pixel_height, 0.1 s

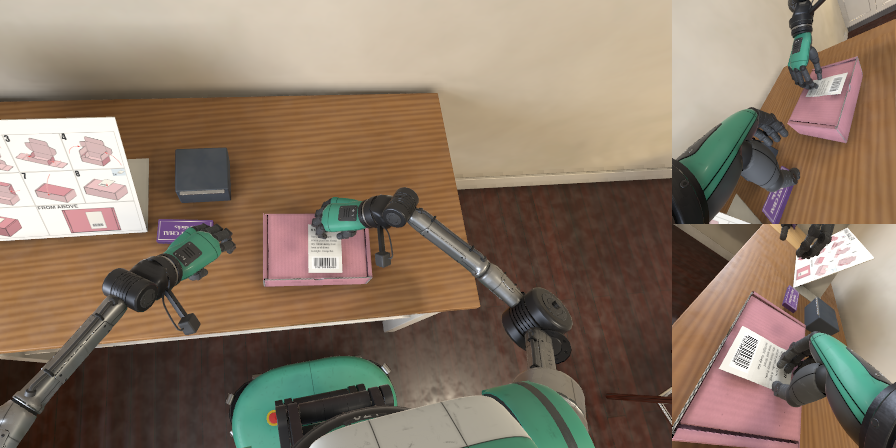R 122 1014 319, -1 100 1, -99 -1 13, 20, tips 15 30 124, 21 65 126, 4 65 125, -13 66 122, -28 67 109. L -123 931 230, 12 98 14, -65 18 -74, 51, tips 14 -14 124, 21 -80 125, 4 -80 125, -12 -81 122, -28 -83 109. Base. Camera 1105, 12 94 32, 99 -13 0

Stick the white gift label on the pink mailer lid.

R332233091499500499504t500498501i500500499m500501500r500501500l500500500 L214258173500500500499t500500500i500500500m500500500r500500500l500500500 B500500500
